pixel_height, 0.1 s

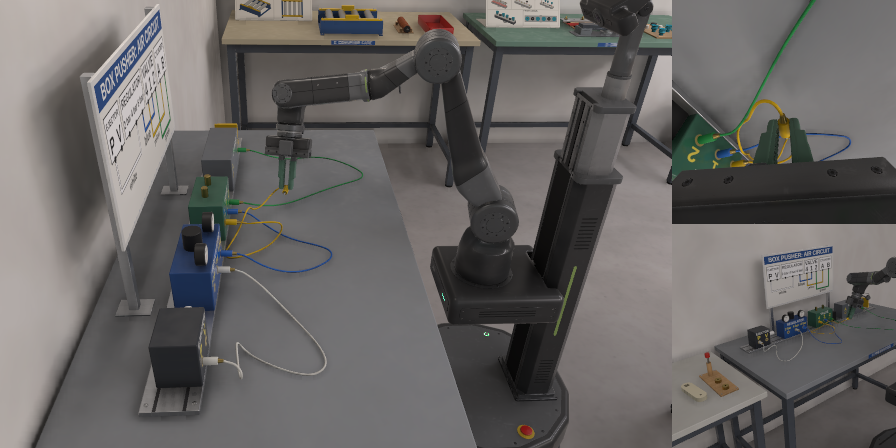R -108 705 1308, -6 93 -37, 99 0 -15, 12. Base. Camera 791, 1 53 85, 100 -3 0

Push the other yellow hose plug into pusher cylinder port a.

R284181087500519500488 B500500500
